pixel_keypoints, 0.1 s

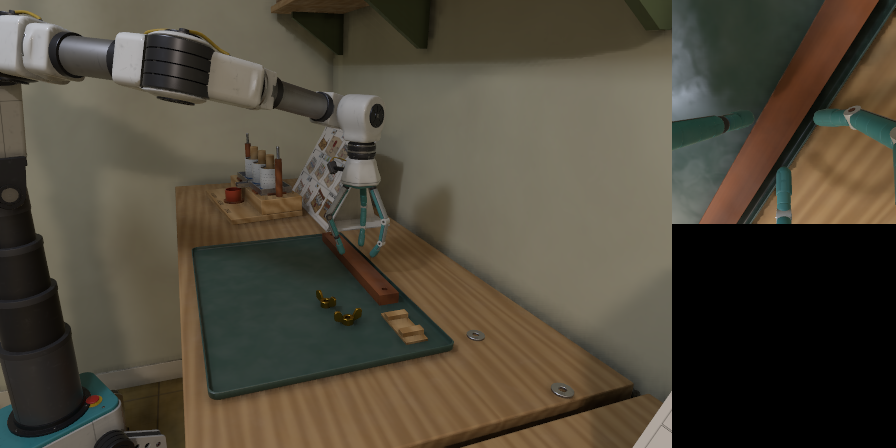R 51 53 1019, -1 95 32, 95 -9 31, 64, tips 0 -38 199, 33 19 199, -33 19 200. Base. Camera 426, 1 -95 -32

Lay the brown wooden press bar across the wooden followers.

R523457501503538500541532502t500500500i500500500m500500500 B500500500
